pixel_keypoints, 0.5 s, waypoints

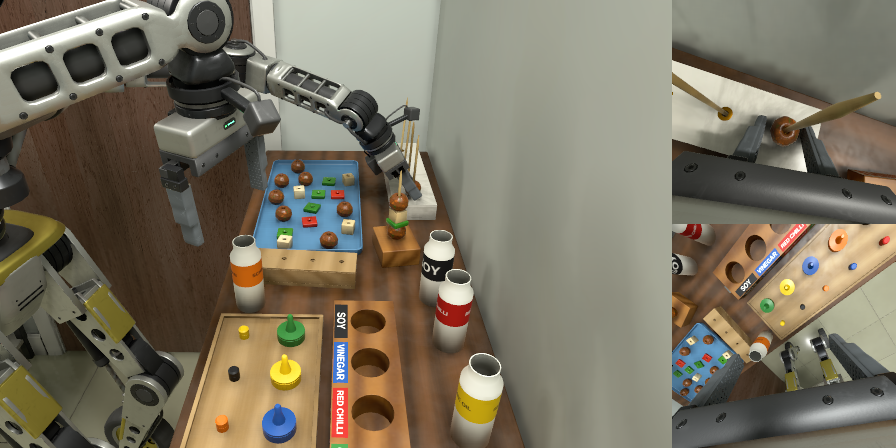R -125 -22 582, 3 80 60, -47 54 -69, 110. L 160 -77 1063, 57 66 48, 10 53 -84, 45. Base. Camera 551, 0 -85 -53

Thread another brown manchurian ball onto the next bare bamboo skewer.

R372324500 L467358542502428546496409543
